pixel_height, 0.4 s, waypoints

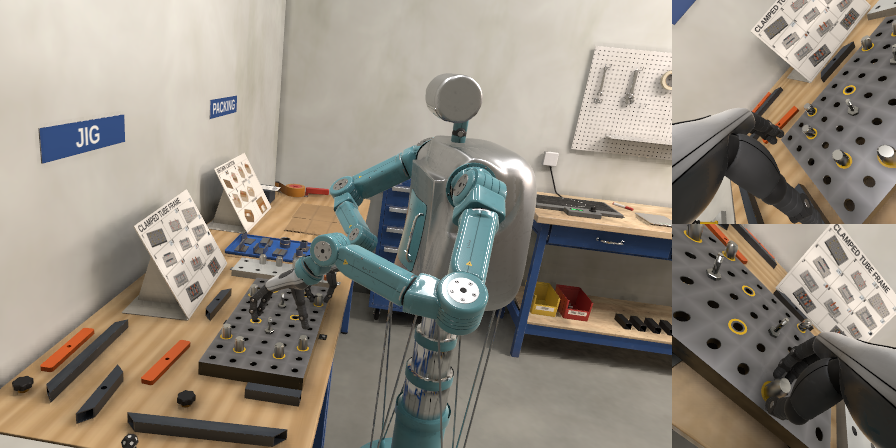R 15 675 1373, -1 100 1, -99 -1 12, 25, tips 14 27 124, 24 67 125, 6 67 125. L -71 565 1029, 0 100 0, 96 0 -29, 96, tips 15 12 123, 21 -106 124, 4 -106 125. Base. Camera 733, 3 30 95, 100 -10 0

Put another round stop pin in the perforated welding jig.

R318296060500500499508t500496500i500503500m501504500 L280317167 B500501500
